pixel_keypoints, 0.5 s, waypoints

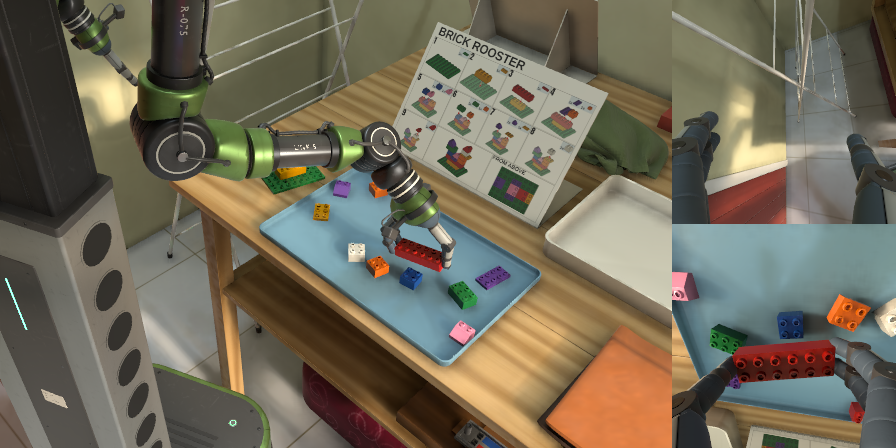R 156 52 1275, 17 71 68, -81 -30 51, 89, tips 0 -53 145, 12 54 147, -12 53 146. L -491 -378 1545, 12 13 98, 56 81 -18, 126, tips 0 75 145, 12 -74 147, -12 -74 147. Base. Camera 951, 4 -75 -66

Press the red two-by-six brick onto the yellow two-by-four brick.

R528408587573437604530450587t500532496i500474498m500471498 L256214500297284500265209500 B500500500
